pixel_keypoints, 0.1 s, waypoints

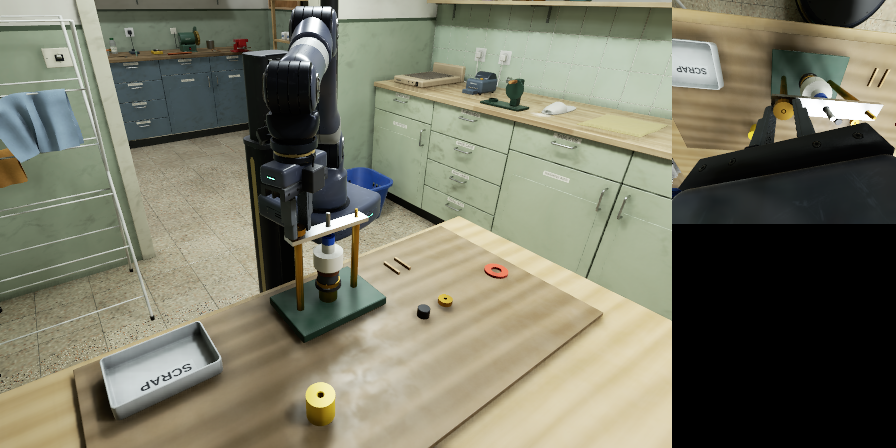R -63 5 680, -1 88 48, 55 -40 74, 27. Base. Camera 1360, 1 -88 -48

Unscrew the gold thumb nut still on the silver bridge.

R458401501460511503461495500 B500500500
